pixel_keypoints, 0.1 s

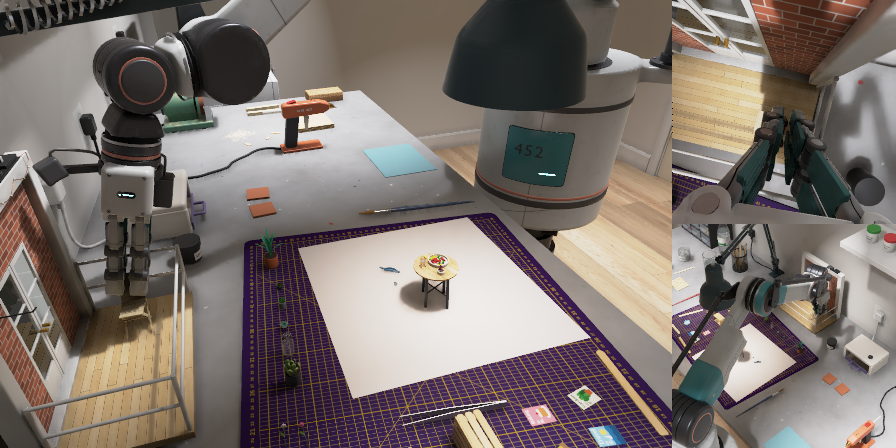R -267 68 602, -19 91 37, -26 -41 87, 10. Camera 442, -4 -85 -52

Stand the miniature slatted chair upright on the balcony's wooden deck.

R295447500291588497294567504
